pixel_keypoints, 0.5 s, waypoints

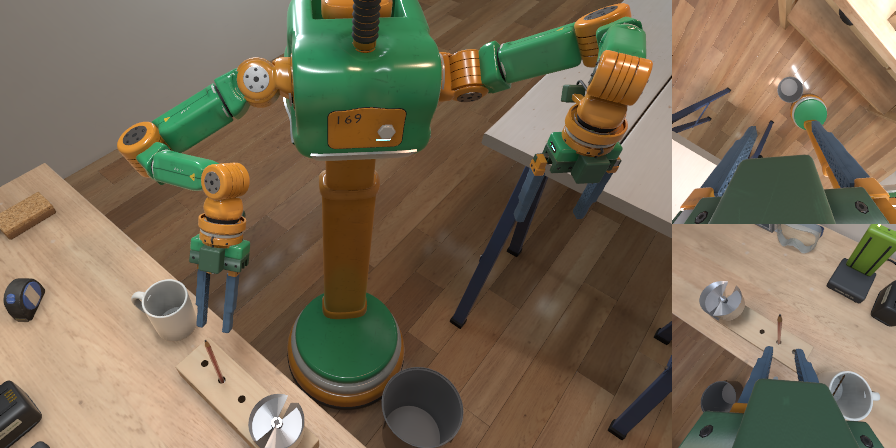R -192 154 786, -14 95 28, -97 -18 14, 32. L 320 -19 737, -1 64 76, -100 5 -5, 80. Camera 854, 1 -65 -76

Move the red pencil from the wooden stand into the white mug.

R391543497401654495370644495 L743388501679481500745476501
